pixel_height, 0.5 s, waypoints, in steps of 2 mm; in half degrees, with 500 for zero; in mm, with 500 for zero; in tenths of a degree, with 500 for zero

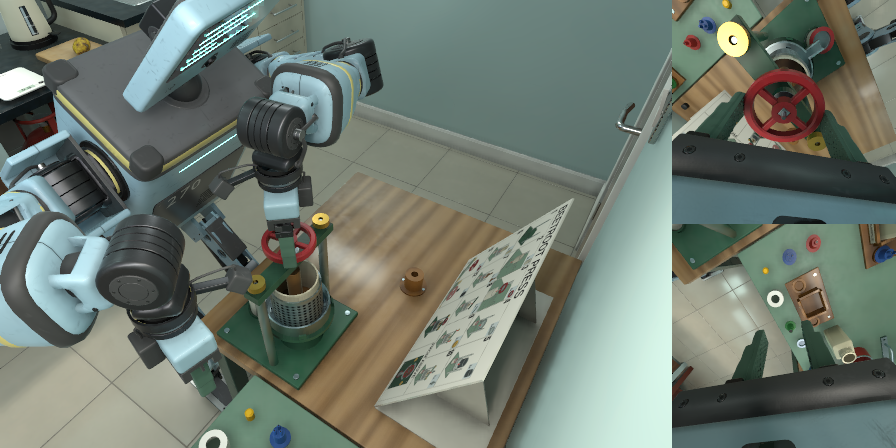R -193 540 294, 1 100 -1, 67 -1 -74, 42. L -91 538 526, 1 100 0, -10 0 99, 88. Base. Camera 1578, -2 69 72, 100 3 0

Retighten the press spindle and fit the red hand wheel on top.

R194371519500500500506 L288237520500398500490 B500500500
